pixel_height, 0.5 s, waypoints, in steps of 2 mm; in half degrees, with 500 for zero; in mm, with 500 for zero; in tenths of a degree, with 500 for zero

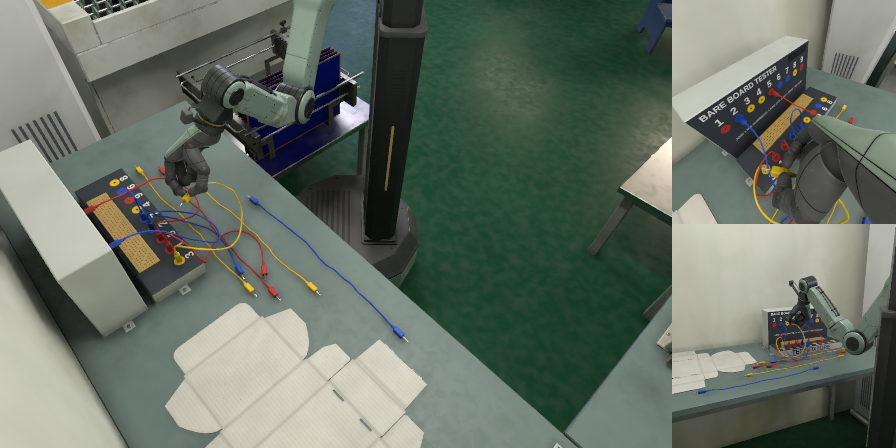R -331 802 729, 6 77 -64, -84 38 38, 0, tips 21 42 128, 24 69 131, 8 54 75, -14 52 68. Base. Camera 1761, 0 78 63, 100 0 0

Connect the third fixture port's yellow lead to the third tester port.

R146203466501542486501t505527482i507473480m500499501r500500500 B500500500
